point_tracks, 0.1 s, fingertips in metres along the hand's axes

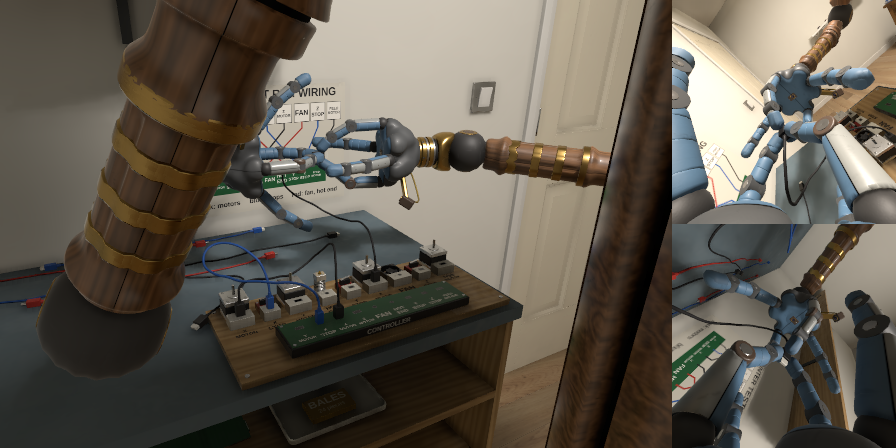R -20 -132 912, -99 5 -14, 1 -93 -37, 9, tips 0 -15 178, 116 0 177, 1 14 178, -116 0 177. L -44 -128 905, 92 -14 38, 40 34 -85, 5, tips 0 14 177, 140 0 161, 0 -10 178, -140 0 161. Base. Camera 451, 1 -93 -37
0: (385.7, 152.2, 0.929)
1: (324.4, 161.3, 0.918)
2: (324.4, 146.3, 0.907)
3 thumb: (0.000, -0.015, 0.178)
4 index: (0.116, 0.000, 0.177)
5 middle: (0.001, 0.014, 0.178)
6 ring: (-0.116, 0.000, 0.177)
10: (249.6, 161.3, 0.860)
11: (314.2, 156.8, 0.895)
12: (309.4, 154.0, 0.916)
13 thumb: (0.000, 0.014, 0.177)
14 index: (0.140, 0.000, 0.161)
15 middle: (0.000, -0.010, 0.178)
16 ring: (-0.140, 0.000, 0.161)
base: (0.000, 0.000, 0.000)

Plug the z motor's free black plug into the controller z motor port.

0: (385.8, 152.2, 0.929)
1: (324.6, 161.9, 0.919)
2: (324.6, 145.6, 0.907)
3 thumb: (0.000, -0.017, 0.178)
5 middle: (0.001, 0.015, 0.178)
10: (249.3, 161.3, 0.859)
11: (313.5, 156.6, 0.896)
12: (309.7, 154.3, 0.913)
13 thumb: (0.000, -0.015, 0.155)
15 middle: (0.000, 0.033, 0.139)
